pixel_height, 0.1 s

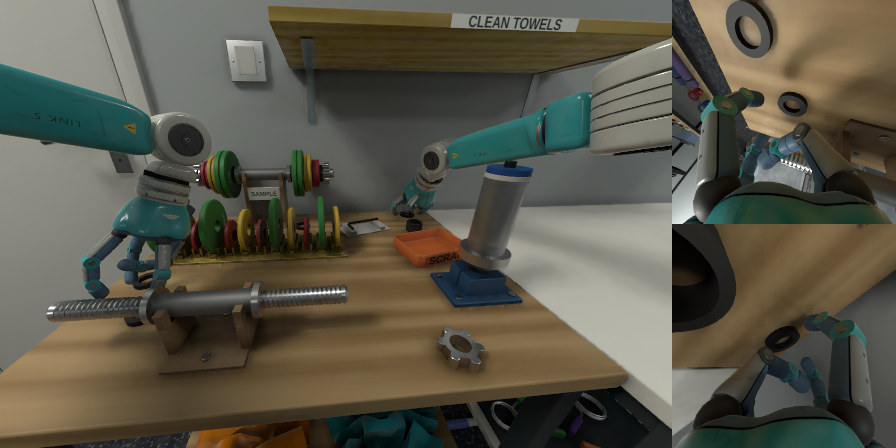R 217 239 632, -8 82 56, -10 -57 81, 2, tips 0 23 85, 37 0 123, 0 38 123, -37 0 123. L -278 210 256, -26 89 -37, 52 45 72, 2, tips 0 -23 85, 37 0 123, 0 -38 123, -37 0 123. Base. Head -14 24. Camera 253, 0 40 91, 100 0 0

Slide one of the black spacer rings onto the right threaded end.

R407211015500500500499i500500500m500500500r500500500 L138292037500499500499t500500499i501500501m500500500r499500500 B500500500
